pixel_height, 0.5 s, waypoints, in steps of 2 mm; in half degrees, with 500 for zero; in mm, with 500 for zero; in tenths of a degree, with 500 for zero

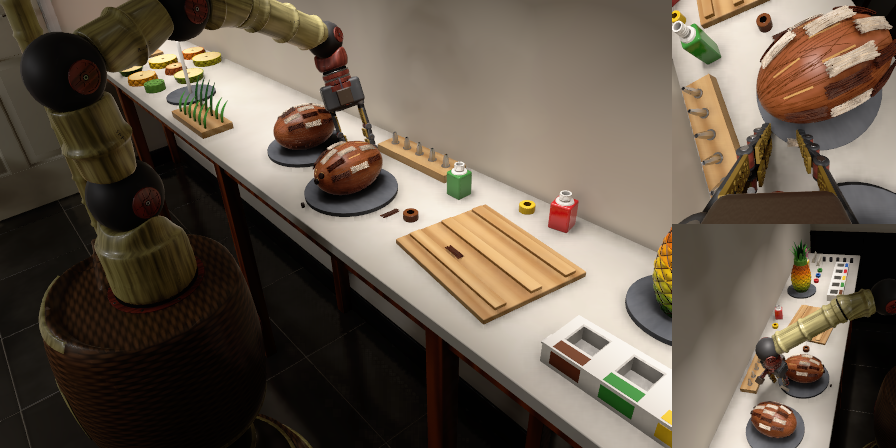R -4 616 1212, 22 93 -29, -96 15 -22, 40. Base. Camera 1510, -6 55 83, 99 11 0

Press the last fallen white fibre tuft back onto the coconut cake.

R360152450 B500501500
